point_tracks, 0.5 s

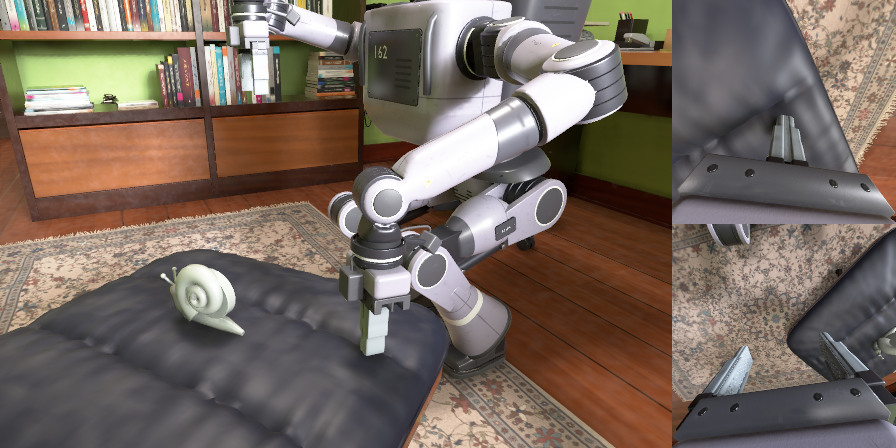R -170 -284 952, 0 93 36, 41 33 -85, 94. L 50 162 625, -2 95 33, 36 31 -88, 0. Camera 806, 0 -93 -36
0: (248.8, 22.4, 0.909)
1: (246.2, 83.7, 1.001)
2: (260.4, 87.6, 0.904)
10: (376.1, 261.2, 0.586)
11: (374.8, 346.3, 0.616)
12: (368.5, 338.4, 0.634)

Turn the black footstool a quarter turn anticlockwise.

0: (248.6, 22.7, 0.908)
1: (245.9, 84.0, 1.000)
2: (260.2, 88.1, 0.903)
10: (375.6, 263.0, 0.583)
11: (375.0, 349.5, 0.611)
12: (367.1, 339.4, 0.633)
